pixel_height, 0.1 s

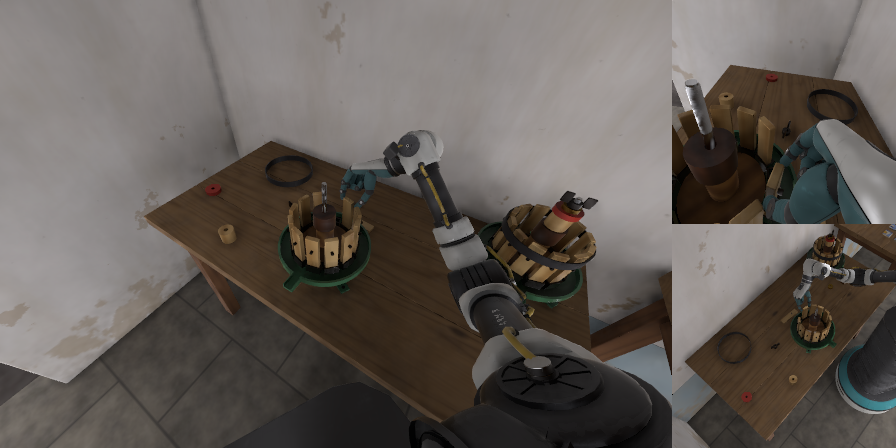R 50 451 522, -37 88 -31, -69 -4 72, 23, tips 16 20 124, 15 72 126, 7 44 66, -11 42 59, -21 41 53. Base. Head -26 43. Camera 632, 2 72 69, 100 -2 0

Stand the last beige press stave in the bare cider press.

R350197187500500500501t500500500i500500500m500499500r500500500l501500500 E500500
